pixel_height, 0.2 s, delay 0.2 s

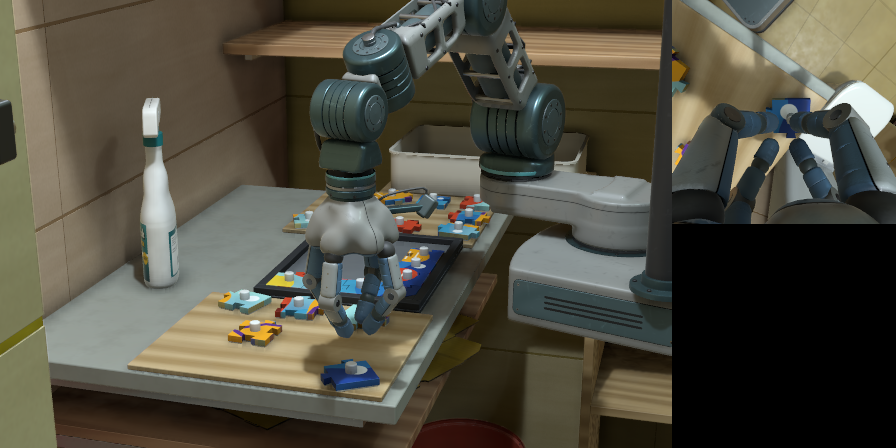R 14 527 1284, 1 100 1, -49 1 -87, 24, tips 0 -21 157, 22 0 157, 0 22 157, -21 0 157. Base. Camera 614, 0 30 95, 100 2 0

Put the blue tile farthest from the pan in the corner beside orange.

R350322085499497501500t500500500i500500500m500500500r500500500 B500500500
